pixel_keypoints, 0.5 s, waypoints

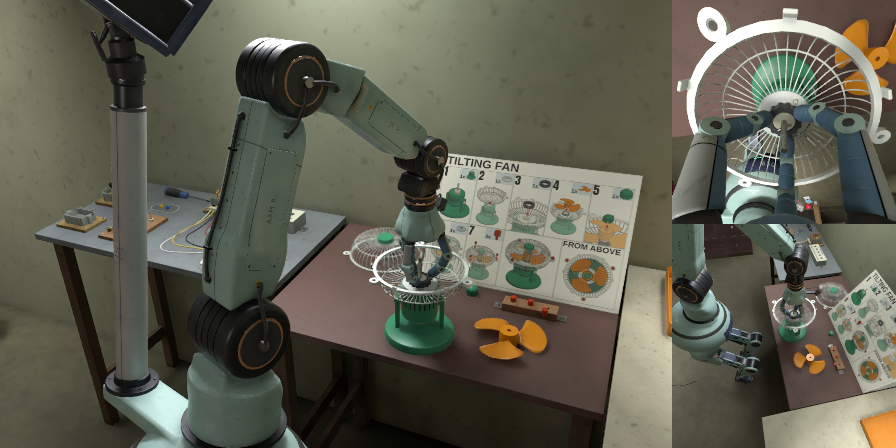R 165 97 1231, 5 89 46, 43 39 -81, 32, tips 0 -23 144, 25 7 144, -18 15 144. Base. Camera 797, -5 -89 -45

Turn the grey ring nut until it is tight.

R582493503565566502598582502t500487502i506512502m486503502 B500500500
